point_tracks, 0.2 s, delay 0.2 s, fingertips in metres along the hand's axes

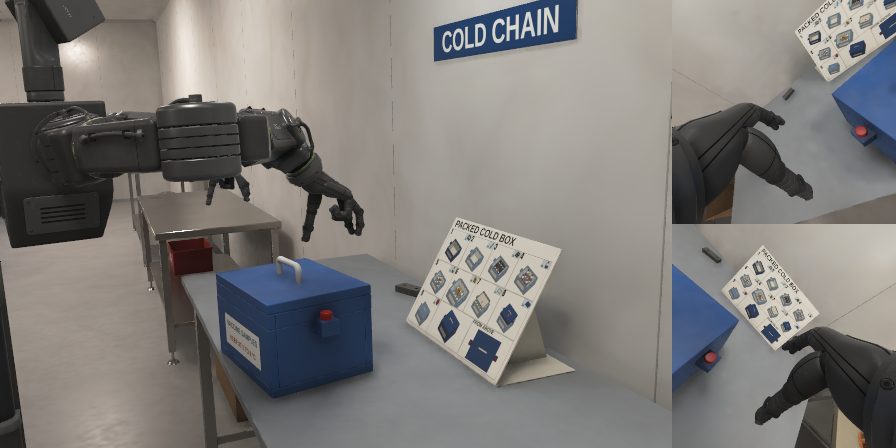R -8 15 1124, 4 98 19, 87 -13 47, 81, tips 13 -11 103, 20 85 106, 5 90 105, -9 34 56, -18 33 50. L -270 -61 1590, 4 98 18, -88 12 -47, 81, tips 13 10 103, 19 -88 105, 6 -89 105, -8 -33 55, -18 -33 50. Base. Camera 563, -4 -98 -18
0: (327.6, 163.8, 1.102)
1: (305.1, 235.4, 1.100)
2: (354.9, 227.9, 1.148)
3 thumb: (0.013, -0.011, 0.103)
4 index: (0.020, 0.085, 0.106)
5 middle: (0.005, 0.090, 0.105)
6 ring: (-0.009, 0.034, 0.056)
7 little: (-0.018, 0.033, 0.050)
10: (223.5, 150.3, 1.568)
11: (207.5, 200.6, 1.567)
12: (245.9, 196.4, 1.614)
13 thumb: (0.013, 0.010, 0.103)
14 index: (0.019, -0.088, 0.105)
15 middle: (0.006, -0.089, 0.105)
16 ring: (-0.008, -0.033, 0.055)
17 little: (-0.018, -0.033, 0.050)
base: (0.000, 0.000, 0.000)

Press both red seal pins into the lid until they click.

done
